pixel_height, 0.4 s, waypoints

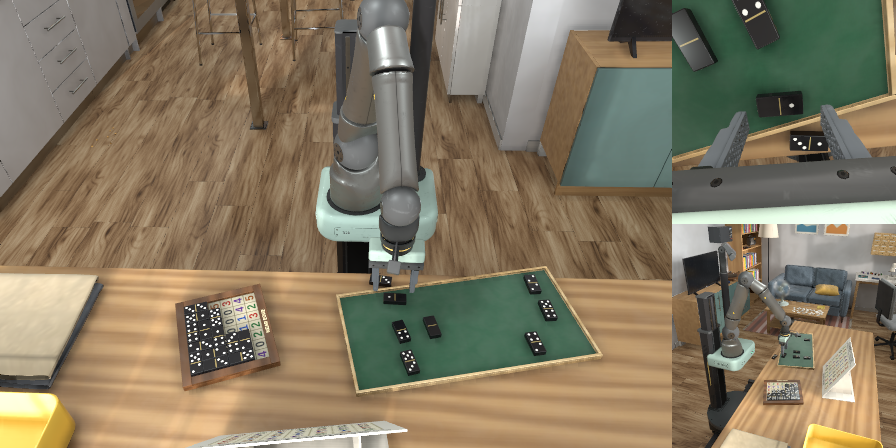R 104 851 757, 0 100 0, -100 0 8, 67. Base. Camera 912, -2 66 75, 100 3 0

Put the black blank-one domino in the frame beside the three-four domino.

R394294026500500500500
